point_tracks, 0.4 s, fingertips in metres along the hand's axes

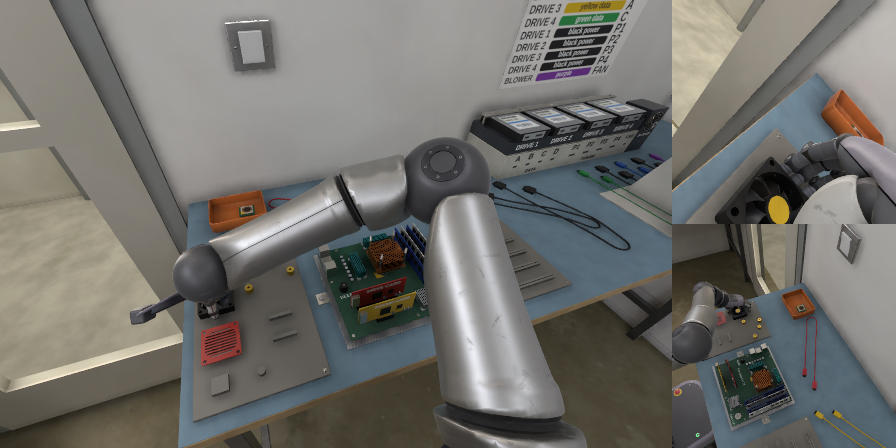R -222 133 543, -9 75 65, -36 -63 68, 55, tips 13 5 104, 18 73 105, 3 73 105, -11 72 102. Base. Head -30 42. Camera 475, 0 -74 -67
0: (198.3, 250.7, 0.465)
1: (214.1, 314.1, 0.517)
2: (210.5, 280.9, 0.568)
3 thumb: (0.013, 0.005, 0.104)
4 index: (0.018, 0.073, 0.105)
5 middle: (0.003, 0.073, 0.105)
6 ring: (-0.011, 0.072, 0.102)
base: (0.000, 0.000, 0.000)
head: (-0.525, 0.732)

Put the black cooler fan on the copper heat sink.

0: (193.6, 239.7, 0.448)
1: (210.0, 302.7, 0.506)
2: (207.4, 275.8, 0.547)
3 thumb: (0.014, 0.027, 0.102)
4 index: (0.018, 0.059, 0.104)
5 middle: (0.004, 0.066, 0.104)
6 ring: (-0.011, 0.069, 0.102)
head: (-0.527, 0.732)
